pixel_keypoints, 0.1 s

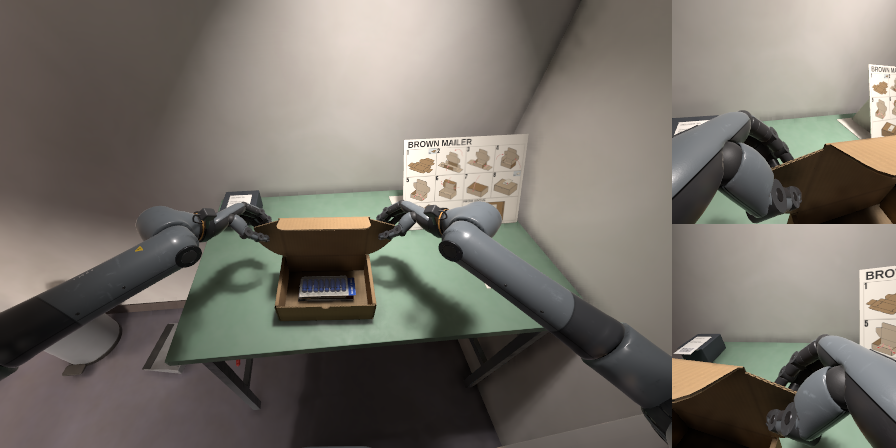R 118 14 657, -70 50 50, -2 -72 69, 24, tips 17 27 123, 25 67 125, 6 68 125, -14 68 121. L -178 17 650, 70 47 53, 3 72 -69, 24, tips 17 -26 123, 25 -67 124, 6 -67 124, -14 -68 121. Base. Head -1 45. Camera 652, 0 -71 -70

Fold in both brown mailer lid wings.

R586469500546514504544499496t500501500i500499500m500498500r500498500 L384473500428517504430500496t500499500i500500500m500501500r500502500 B500500500
